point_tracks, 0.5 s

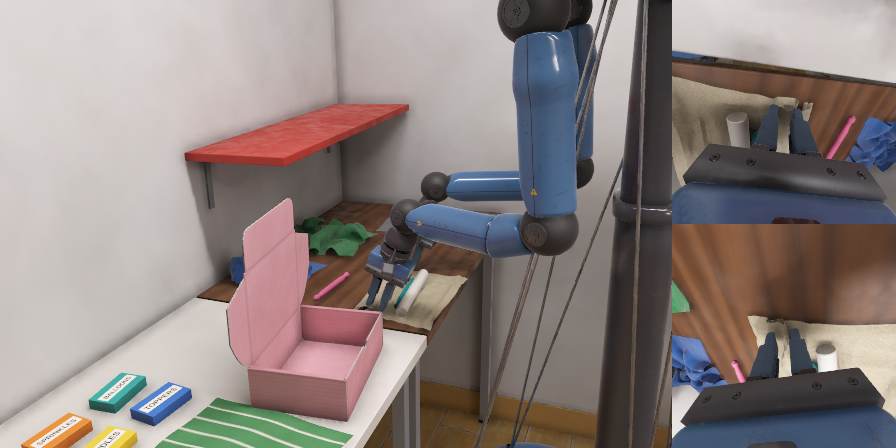R 186 102 1651, -27 86 43, 87 41 -29, 20. L 93 177 1432, -26 86 43, -87 -41 29, 20. Base. Camera 642, -5 -95 -31
0: (421.5, 222.3, 1.600)
1: (399.7, 259.0, 1.657)
2: (413.4, 265.5, 1.646)
10: (392.3, 256.5, 1.381)
11: (368.4, 297.4, 1.438)
12: (384.0, 305.2, 1.426)
base: (0.000, 0.000, 0.000)

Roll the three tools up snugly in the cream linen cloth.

0: (414.3, 213.3, 1.597)
1: (392.3, 250.1, 1.654)
2: (406.0, 256.7, 1.643)
10: (385.3, 245.1, 1.384)
11: (361.1, 285.9, 1.441)
12: (376.5, 293.8, 1.430)
